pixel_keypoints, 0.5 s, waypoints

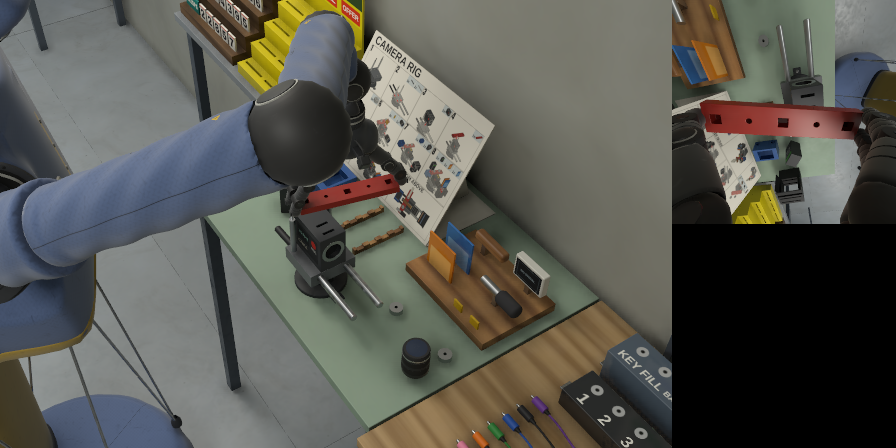R 21 -58 1632, 0 68 73, -95 23 -21, 152, tips 0 -108 166, 15 105 169, -15 105 168. Base. Camera 1342, -1 -71 -70

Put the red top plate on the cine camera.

R473386527511431534434480517t500513507i500488506m500489506 B500500500
